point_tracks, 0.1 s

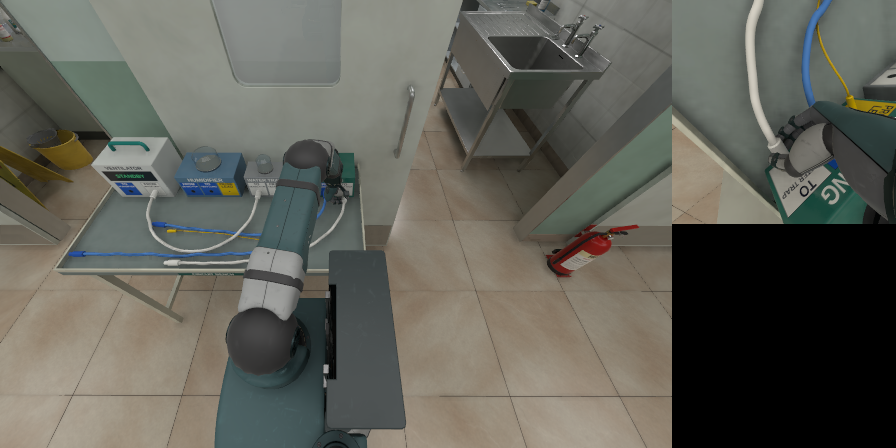R 34 -111 1114, 63 14 77, -75 38 54, 16, tips 17 32 124, 23 63 126, 6 63 125. Base. Head -90 54. Camera 885, 0 -58 -81
0: (324.4, 190.7, 1.021)
1: (346.0, 195.5, 1.104)
2: (339.7, 199.0, 1.123)
3: (0.017, 0.032, 0.124)
4: (0.023, 0.063, 0.126)
5: (0.006, 0.063, 0.125)
base: (0.000, 0.000, 0.000)
head: (-1.570, 0.949)

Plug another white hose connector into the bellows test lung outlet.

0: (324.4, 190.1, 1.024)
1: (344.6, 195.7, 1.110)
2: (341.0, 197.7, 1.121)
3: (0.018, 0.051, 0.117)
4: (0.022, 0.050, 0.122)
5: (0.006, 0.056, 0.121)
head: (-1.567, 0.949)
